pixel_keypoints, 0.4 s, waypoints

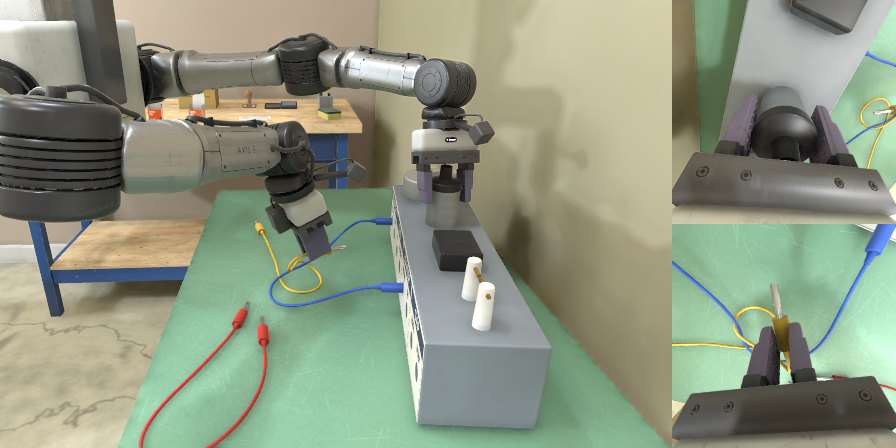R -33 35 800, 29 81 51, 45 35 -82, 14. L 175 -47 810, 3 99 14, -99 5 -13, 52. Base. Camera 1253, 1 -92 -39

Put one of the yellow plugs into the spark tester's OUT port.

R481479403509585387510595395 L607341500588455501625454499 B500500500
